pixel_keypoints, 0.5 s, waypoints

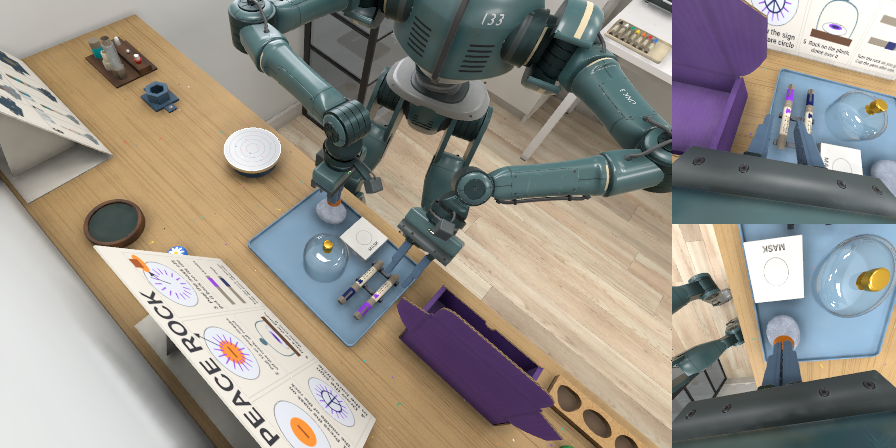R -4 -58 809, -11 49 86, -59 67 -46, 1. L 120 95 741, -55 77 31, -72 -63 29, 30. Base. Camera 743, 10 -51 -86

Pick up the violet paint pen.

R501419545497467537493474541 L586523551539579549558605549 B500500500
